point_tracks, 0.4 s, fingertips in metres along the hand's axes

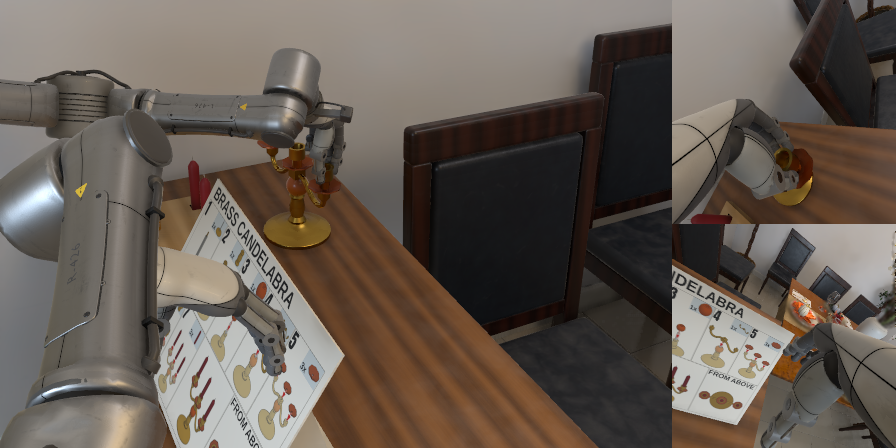R -128 133 757, -2 84 54, 97 -12 22, 104, tips 9 -10 133, 25 112 135, 7 113 135, -11 113 131. L -18 -93 1327, -3 85 53, -34 49 -80, 25, tips 15 -28 134, 25 -69 135, 7 -71 134, -11 -44 68. Base. Camera 806, 2 -85 -53
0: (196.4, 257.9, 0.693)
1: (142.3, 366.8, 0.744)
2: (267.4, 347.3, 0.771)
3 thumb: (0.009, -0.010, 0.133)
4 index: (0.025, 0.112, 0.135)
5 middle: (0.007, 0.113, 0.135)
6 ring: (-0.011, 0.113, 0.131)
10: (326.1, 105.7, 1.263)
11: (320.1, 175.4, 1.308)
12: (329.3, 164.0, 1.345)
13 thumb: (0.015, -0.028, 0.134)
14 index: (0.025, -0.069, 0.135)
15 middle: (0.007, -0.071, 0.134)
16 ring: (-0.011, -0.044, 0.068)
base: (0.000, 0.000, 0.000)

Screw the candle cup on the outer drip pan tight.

0: (196.1, 257.4, 0.694)
1: (142.1, 366.4, 0.744)
2: (267.2, 346.9, 0.771)
10: (325.9, 105.6, 1.264)
11: (316.4, 170.8, 1.323)
12: (332.9, 168.3, 1.332)
13 thumb: (0.016, -0.040, 0.131)
14 index: (0.025, -0.064, 0.134)
15 middle: (0.007, -0.067, 0.133)
16 ring: (-0.011, -0.045, 0.063)
